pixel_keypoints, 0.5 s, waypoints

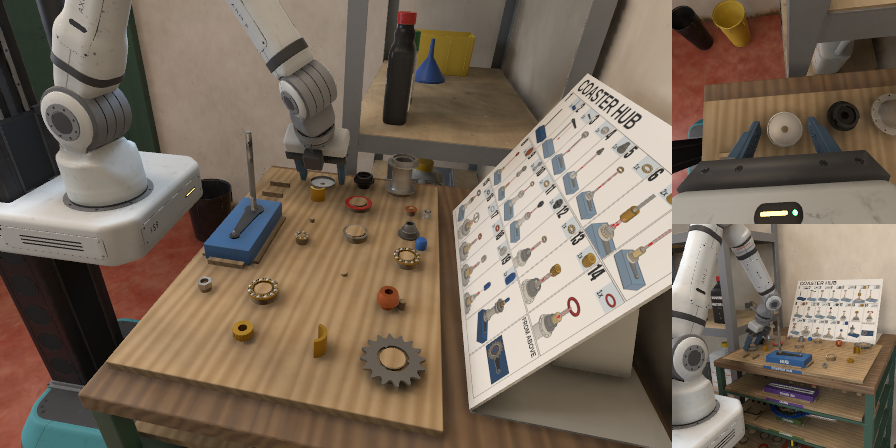R -27 -97 821, 7 48 87, 98 13 -15, 67. Camera 1241, 4 -85 -52

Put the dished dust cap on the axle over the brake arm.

R479370503470426500502432504
